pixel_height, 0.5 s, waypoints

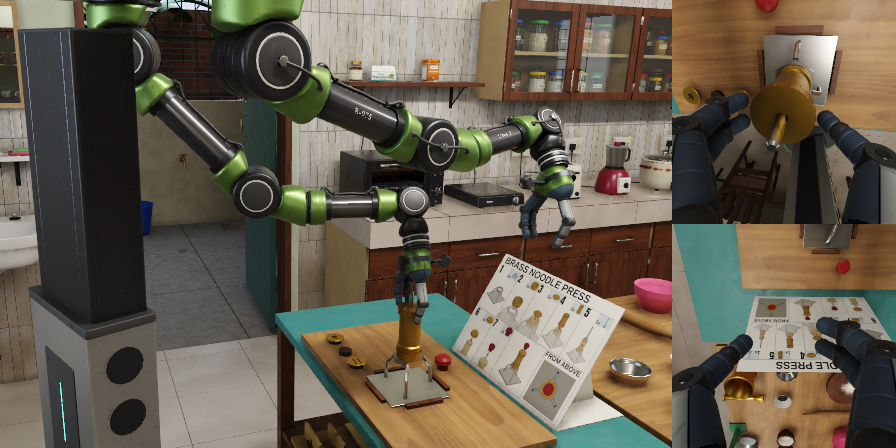R 456 366 1339, -11 99 -5, -46 -1 89, 61, tips 0 -40 145, 12 39 146, -12 38 146. L 182 553 1376, -5 99 15, 27 16 -95, 66, tips 0 42 146, 12 -42 147, -12 -41 147. Base. Camera 774, 1 25 97, 100 -2 0

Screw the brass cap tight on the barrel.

R543235408500500500501t500499500i500500500m500500500 L410307221500517500474t500494500i500509500m500509500 B500500500
